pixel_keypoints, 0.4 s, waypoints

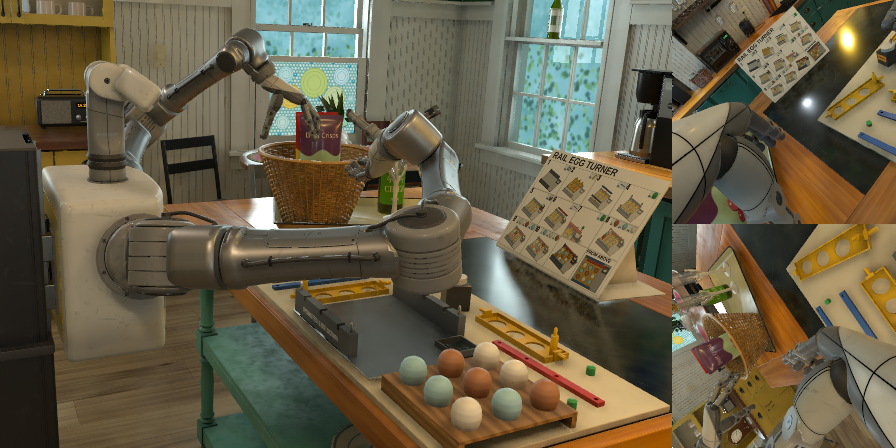R 43 -175 1486, -57 -47 67, 10 77 63, 104, tips 9 -10 133, 25 112 135, 6 113 135, -11 113 131. L -114 -216 1759, -4 96 26, -99 -1 -12, 104, tips 9 10 133, 25 -112 135, 6 -113 135, -11 -113 131. Base. Camera 561, 4 -96 -27

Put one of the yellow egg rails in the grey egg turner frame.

R580442542623382538580412542t500500500i500500500m500500500r500500500 L454292500 B500500500
